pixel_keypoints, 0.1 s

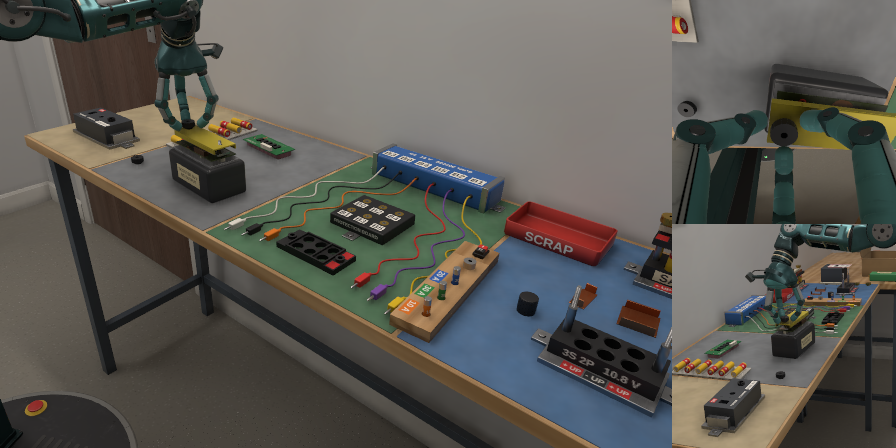R -292 -205 1053, 0 89 45, 39 42 -82, 35, tips 0 -26 152, 22 13 152, -22 13 152. Base. Camera 1272, 2 -87 -49

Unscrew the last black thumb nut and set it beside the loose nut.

R344250500350338498354348502t500502500i498499500m502499500 B500500500
